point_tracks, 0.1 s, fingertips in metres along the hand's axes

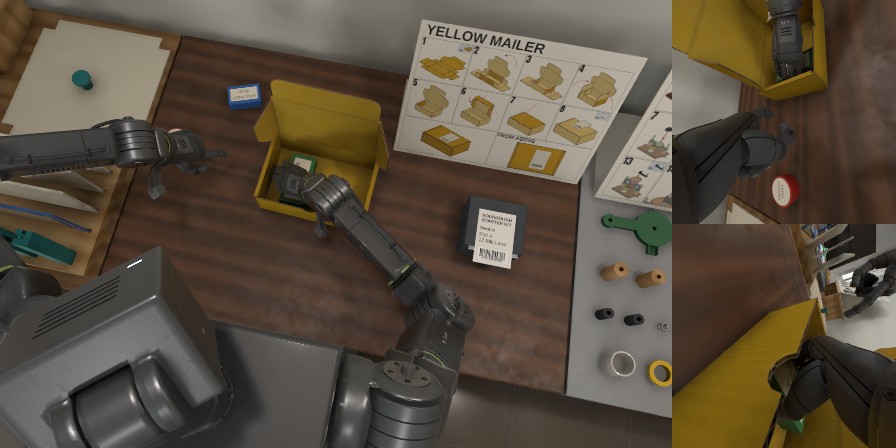R -86 -92 1105, 12 -19 98, -97 -24 7, 51, tips 13 7 105, 17 70 105, 4 70 105, -10 71 102, -23 67 92. L -302 -120 1008, -32 21 92, -84 39 -38, 0, tips 36 -64 79, 22 -116 86, 4 -30 66, -8 -27 60, -16 -28 55. Base. Camera 1830, 0 -29 -96
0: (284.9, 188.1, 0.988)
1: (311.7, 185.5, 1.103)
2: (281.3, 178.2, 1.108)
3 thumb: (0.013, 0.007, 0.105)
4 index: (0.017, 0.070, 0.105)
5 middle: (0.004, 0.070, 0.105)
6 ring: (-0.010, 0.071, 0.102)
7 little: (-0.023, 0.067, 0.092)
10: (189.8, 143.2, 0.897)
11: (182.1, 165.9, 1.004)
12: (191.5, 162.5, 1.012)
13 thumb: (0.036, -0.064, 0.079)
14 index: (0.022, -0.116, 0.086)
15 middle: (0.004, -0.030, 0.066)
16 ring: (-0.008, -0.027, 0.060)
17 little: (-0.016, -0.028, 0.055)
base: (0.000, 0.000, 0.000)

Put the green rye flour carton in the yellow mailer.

0: (284.7, 188.1, 0.989)
1: (311.8, 185.6, 1.103)
2: (281.1, 178.2, 1.108)
3 thumb: (0.013, 0.006, 0.105)
4 index: (0.017, 0.071, 0.105)
5 middle: (0.004, 0.071, 0.105)
6 ring: (-0.010, 0.072, 0.102)
7 little: (-0.023, 0.068, 0.092)
10: (196.0, 131.1, 0.902)
11: (177.3, 155.1, 1.005)
12: (212.7, 144.1, 1.028)
13 thumb: (0.016, -0.004, 0.105)
14 index: (0.018, -0.081, 0.105)
15 middle: (0.003, -0.076, 0.105)
16 ring: (-0.011, -0.073, 0.102)
17 little: (-0.024, -0.078, 0.091)
